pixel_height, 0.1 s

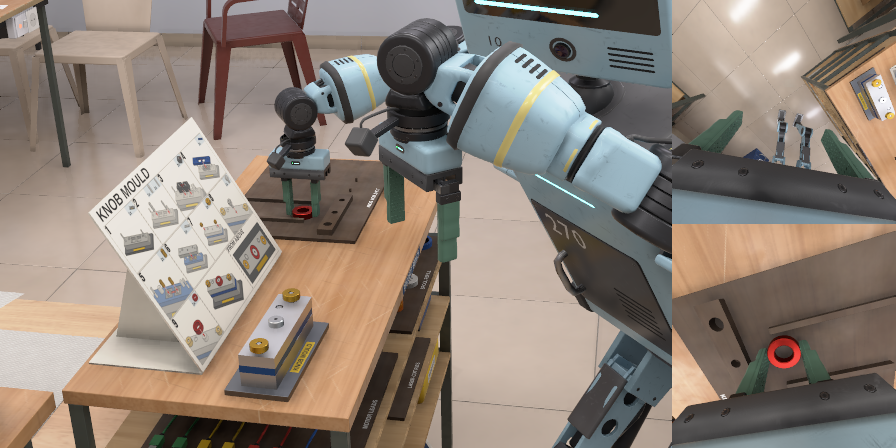R -113 898 2024, 0 100 -1, -96 0 27, 42. L 68 555 1174, -1 100 0, -43 0 90, 110. Base. Camera 920, -2 42 91, 100 5 0

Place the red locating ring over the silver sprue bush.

R302207024500500500490 B500500500
